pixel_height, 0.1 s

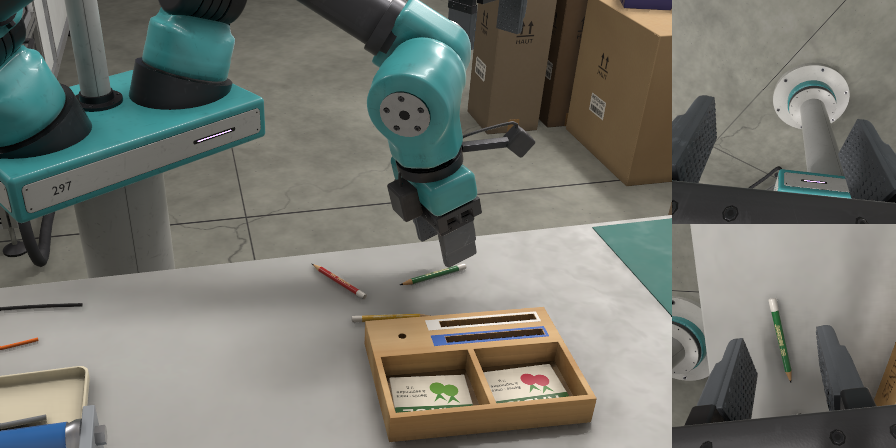R 126 484 750, 24 97 10, 41 0 -91, 48. L 210 349 1071, 0 100 0, -74 0 -67, 94. Camera 540, 0 53 85, 100 0 0

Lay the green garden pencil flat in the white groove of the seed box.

R434250038500499500497 L485029191
